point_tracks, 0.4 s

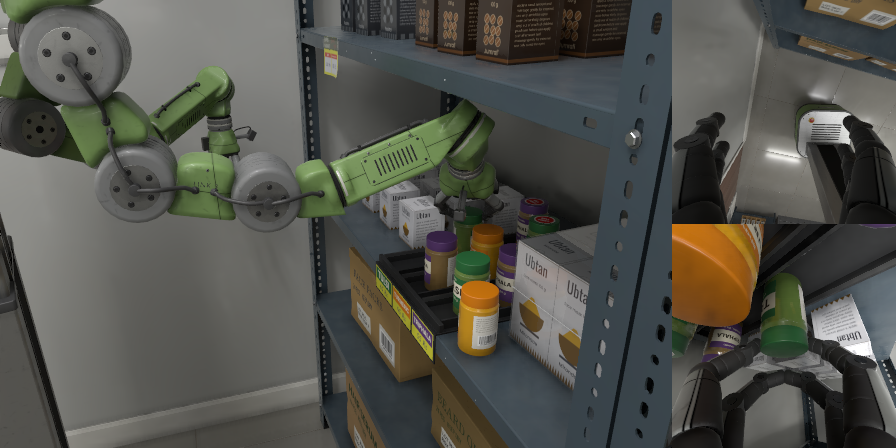R 252 -36 1071, 25 40 88, -95 -9 31, 44, tips 19 -29 146, 18 31 147, -18 5 138, -18 -5 138. L -275 -93 1437, 4 92 39, 49 32 -81, 126, tips 18 74 147, 18 -74 147, -18 -74 147, -18 74 147. Base. Camera 496, -4 -92 -39
0: (466.0, 173.2, 0.965)
1: (486.4, 205.3, 1.061)
2: (451.9, 202.5, 1.081)
3: (0.019, -0.029, 0.146)
4: (0.018, 0.031, 0.147)
5: (-0.018, 0.005, 0.138)
6: (-0.018, -0.005, 0.138)
10: (220.7, 139.7, 1.390)
11: (236.1, 194.3, 1.377)
12: (216.9, 178.7, 1.496)
13: (0.018, 0.074, 0.147)
14: (0.018, -0.074, 0.147)
15: (-0.018, -0.074, 0.147)
16: (-0.018, 0.074, 0.147)
base: (0.000, 0.000, 0.000)

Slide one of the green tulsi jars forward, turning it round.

0: (438.6, 170.8, 0.980)
1: (475.1, 207.6, 1.050)
2: (453.0, 201.5, 1.082)
3: (0.019, 0.011, 0.127)
4: (0.018, -0.024, 0.116)
5: (-0.018, -0.020, 0.123)
6: (-0.018, 0.020, 0.123)
10: (220.2, 139.6, 1.390)
11: (235.7, 194.2, 1.377)
12: (216.5, 178.7, 1.496)
